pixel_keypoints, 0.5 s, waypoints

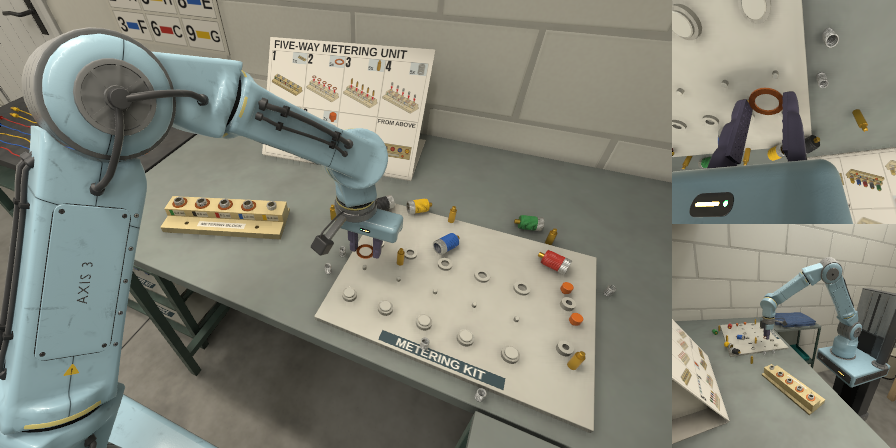R 39 39 694, 6 70 71, -91 -26 34, 33. Base. Camera 599, -5 -71 -70

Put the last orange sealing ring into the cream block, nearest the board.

R438399641458474628439466622 B500500500
